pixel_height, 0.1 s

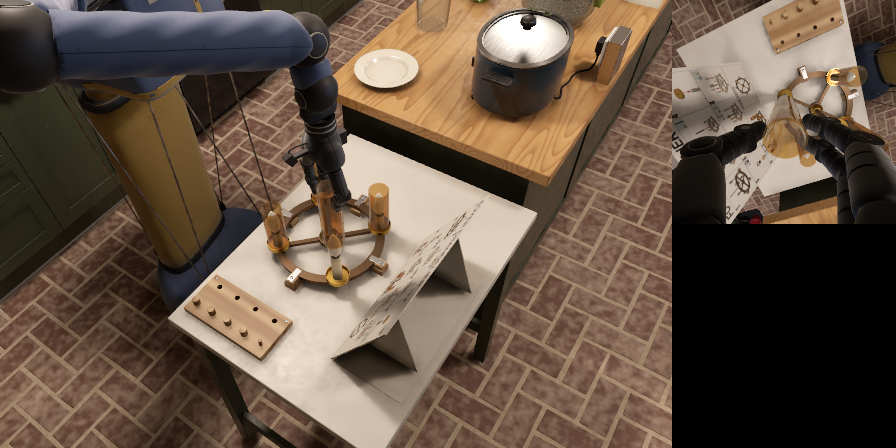R -75 915 852, 1 100 -1, -48 1 87, 43, tips 0 -33 176, 15 33 178, -15 32 178. Base. Camera 1255, -5 77 64, 100 7 0

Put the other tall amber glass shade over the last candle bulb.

R330209290500500500485t500510497i500492498m500493498 B500500500
